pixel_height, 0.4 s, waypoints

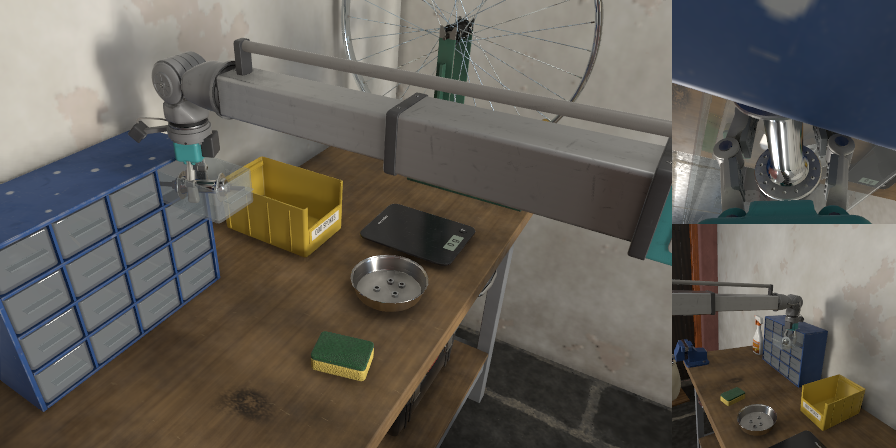R -238 469 839, -1 100 1, 14 0 99, 36. Camera 717, 0 54 84, 100 1 0

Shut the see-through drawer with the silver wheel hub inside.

R197184257507515535500
